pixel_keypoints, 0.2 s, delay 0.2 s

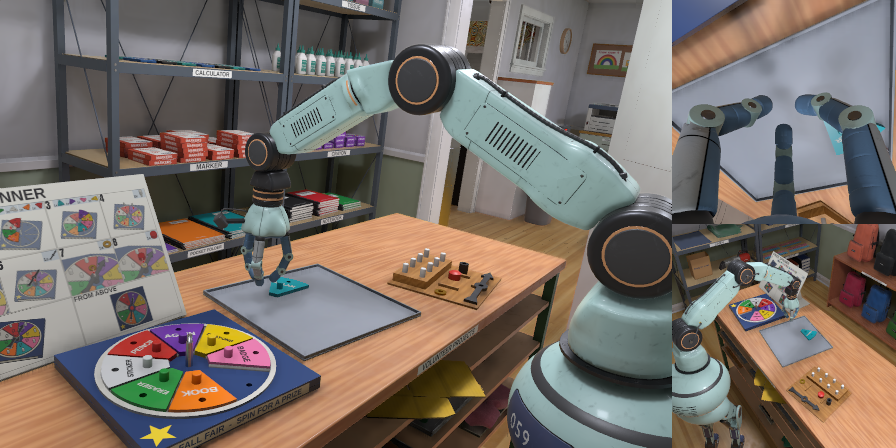R -147 104 1117, -10 96 26, 14 -25 96, 26, tips 0 -21 146, 18 10 147, -18 10 147. Base. Camera 502, 10 -96 -27

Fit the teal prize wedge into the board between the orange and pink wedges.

R445488575441573573441561575t500500500i500500500m500500500
